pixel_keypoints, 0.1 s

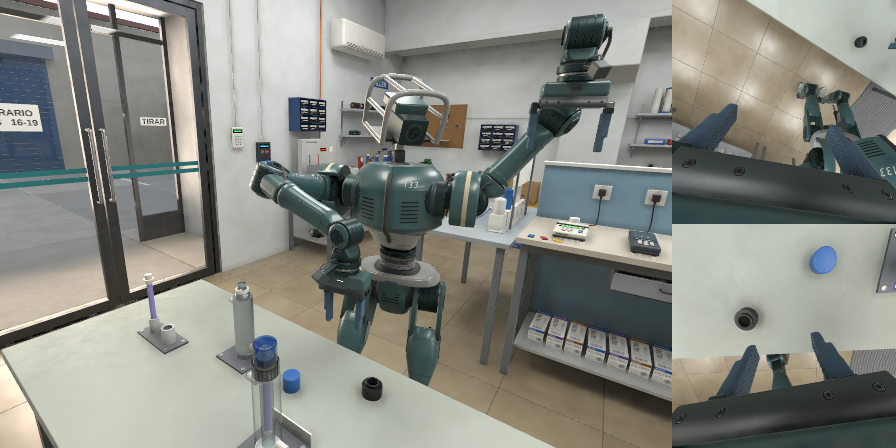R 18 222 810, -2 96 26, -89 -14 44, 65. L 472 -164 721, -2 96 26, -92 -12 37, 110. Base. Camera 593, 2 -96 -26

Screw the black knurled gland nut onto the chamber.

R518588489534665496500654483 L736289500
